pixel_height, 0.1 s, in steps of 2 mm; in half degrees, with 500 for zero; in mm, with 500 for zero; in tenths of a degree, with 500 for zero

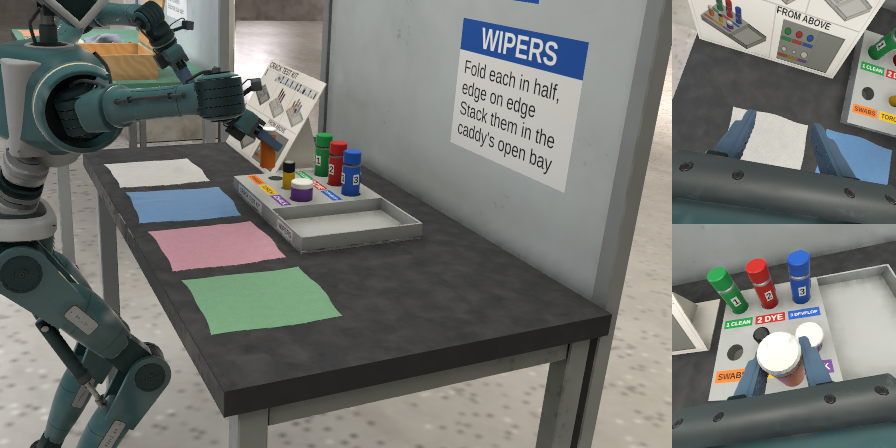R -127 467 1798, 68 63 38, 50 -1 -87, 36. L -376 394 2097, 44 86 24, 47 0 -88, 66. Base. Camera 1500, 2 35 94, 100 -5 0

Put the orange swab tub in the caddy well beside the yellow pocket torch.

R271142517500500500497 L188084553 B503527494
